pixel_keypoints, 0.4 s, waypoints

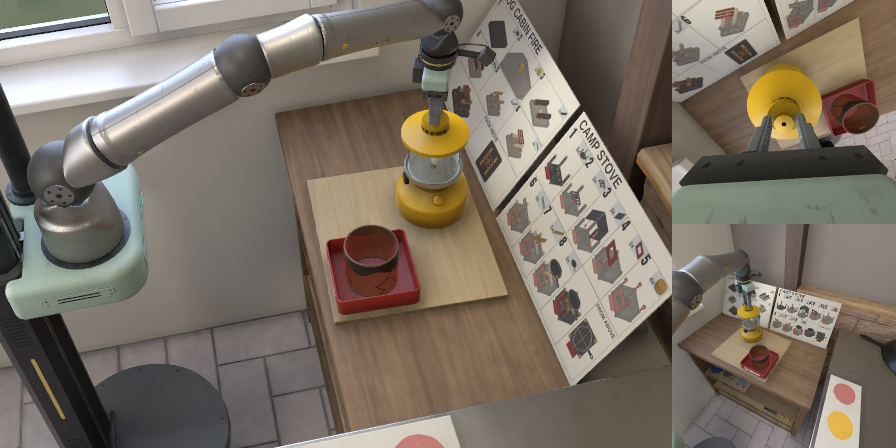R 190 -215 1722, 4 67 74, -17 74 -65, 35. Base. Camera 2209, -5 -67 -74

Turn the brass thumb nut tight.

R601256500598321497597341503 B500500500
